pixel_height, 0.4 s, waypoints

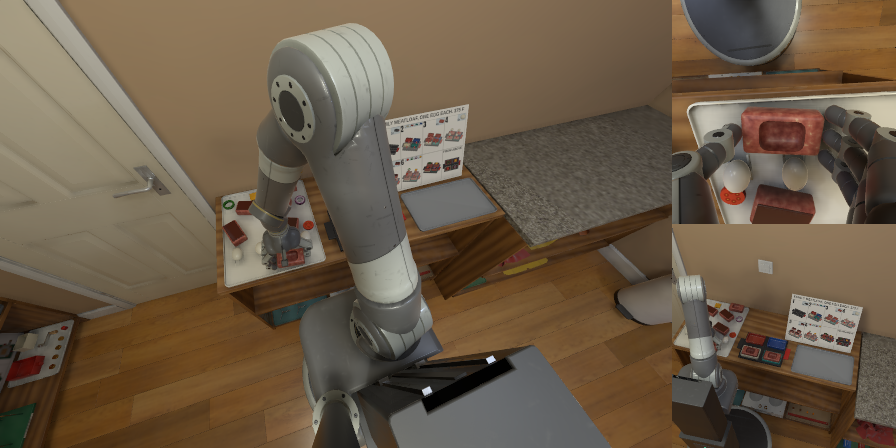R -166 746 353, 0 100 0, -98 0 -18, 97, tips 0 -62 176, 30 56 178, 0 58 178, -30 56 178. Base. Camera 789, 0 84 55, 100 0 0

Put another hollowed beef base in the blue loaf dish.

R288253052500500500480t500511500i500494500m500493500r500494500 B500500500
